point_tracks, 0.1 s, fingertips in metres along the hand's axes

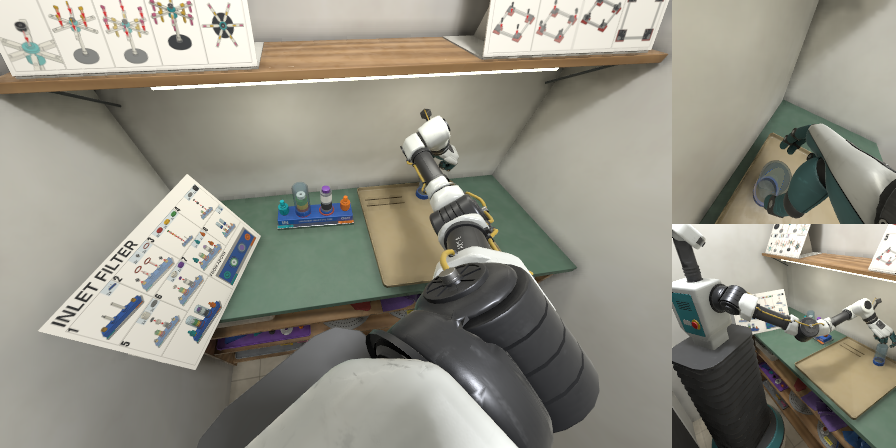R 371 -220 846, -7 37 93, 98 -13 12, 68, tips 15 5 124, 24 89 126, 6 89 126, -10 40 66, -22 39 60. Base. Head -38 50. Camera 669, 1 -63 -78
0: (450.7, 142.5, 0.734)
1: (422.4, 166.0, 0.840)
2: (444.2, 163.6, 0.851)
3 thumb: (0.015, 0.005, 0.124)
4 index: (0.024, 0.089, 0.126)
5 middle: (0.006, 0.089, 0.126)
6 ring: (-0.010, 0.040, 0.066)
7 little: (-0.022, 0.039, 0.060)
base: (0.000, 0.000, 0.000)
head: (-0.664, 0.872)

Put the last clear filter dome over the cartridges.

0: (450.0, 144.1, 0.738)
1: (421.9, 167.3, 0.844)
2: (443.7, 164.9, 0.855)
6 ring: (-0.010, 0.041, 0.066)
7 little: (-0.021, 0.039, 0.060)
